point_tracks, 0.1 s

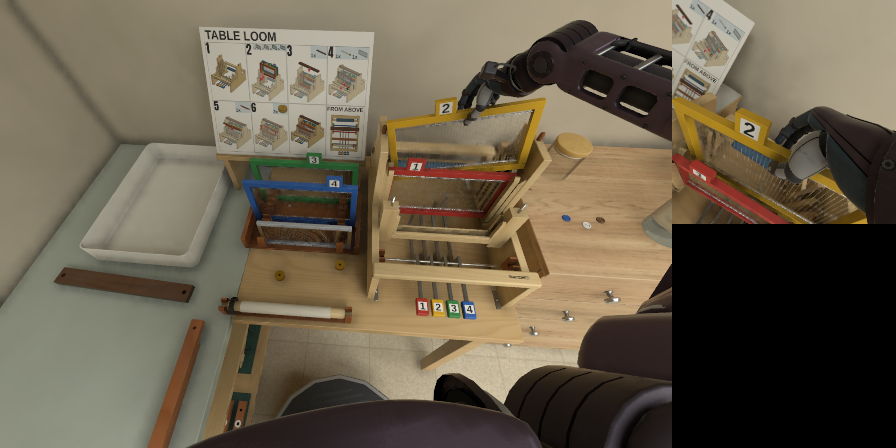R 269 -227 592, -20 52 83, 5 -84 54, 22, tips 12 21 104, 20 56 105, 5 56 105, -9 34 54, -18 34 48. Base. Head -10 56. Camera 1487, 0 -56 -83
0: (505.3, 54.7, 0.492)
1: (467.0, 119.7, 0.581)
2: (463.2, 106.7, 0.603)
3: (0.012, 0.021, 0.104)
4: (0.020, 0.056, 0.105)
5: (0.005, 0.056, 0.105)
6: (-0.009, 0.034, 0.054)
7: (-0.018, 0.034, 0.048)
base: (0.000, 0.000, 0.000)
head: (-0.172, 0.975)

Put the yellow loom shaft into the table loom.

0: (501.1, 54.4, 0.493)
1: (465.1, 119.9, 0.581)
2: (461.6, 107.4, 0.604)
3: (0.012, 0.022, 0.104)
6: (-0.009, 0.034, 0.057)
7: (-0.018, 0.033, 0.048)
